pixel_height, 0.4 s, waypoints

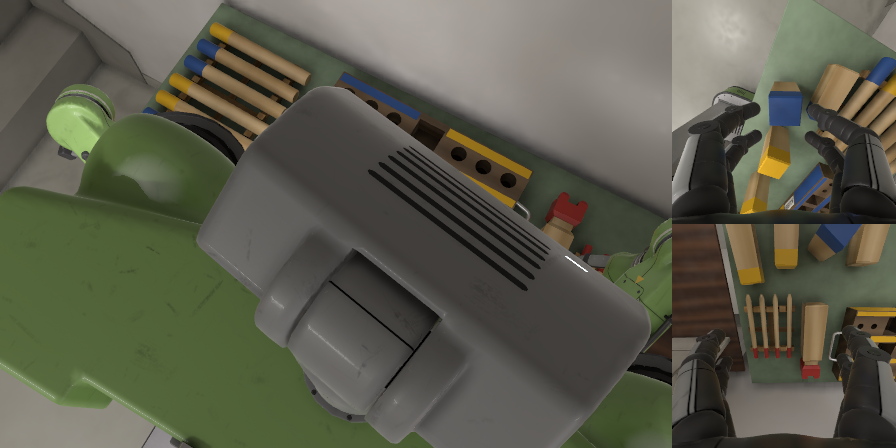R 413 977 197, 0 100 0, -87 0 49, 126, tips 18 -74 147, 18 74 147, -18 74 147, -18 -74 147. L -371 1041 418, 1 100 0, 12 0 99, 53, tips 19 34 147, 18 -35 147, -18 -35 147, -18 34 147. Base. Camera 1199, -1 95 31, 100 2 0

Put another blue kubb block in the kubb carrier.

R607295221 L139184153500500501499i500500500m500500500r500500500 B500500501
